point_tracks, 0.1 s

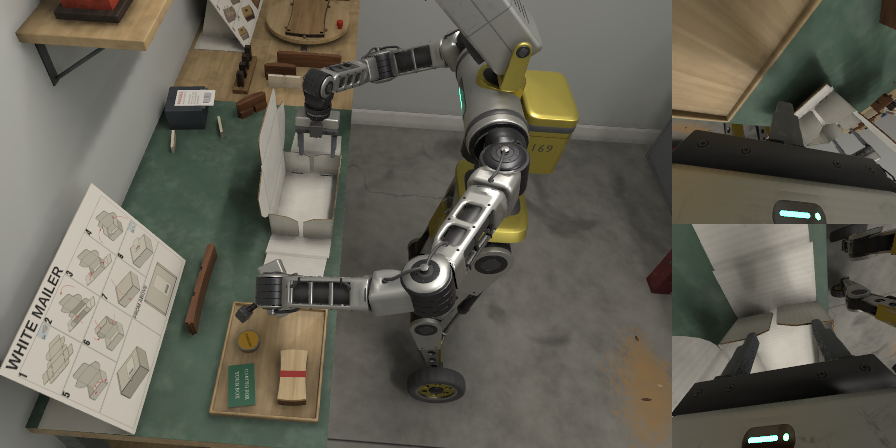R -52 -198 1447, -4 70 71, 100 9 -3, 75. L -114 140 1189, 2 8 100, -40 -91 8, 0. Base. Camera 1082, 4 -64 -77
0: (316.8, 113.0, 1.362)
1: (298.9, 148.9, 1.448)
2: (333.4, 151.9, 1.445)
10: (277.2, 287.7, 1.069)
11: (282.4, 281.2, 1.190)
12: (285.9, 289.5, 1.188)
base: (0.000, 0.000, 0.000)

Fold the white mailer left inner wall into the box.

0: (316.9, 114.7, 1.365)
1: (298.9, 150.3, 1.452)
2: (333.2, 153.5, 1.449)
10: (277.0, 286.6, 1.087)
11: (283.0, 280.2, 1.208)
12: (285.2, 288.9, 1.206)
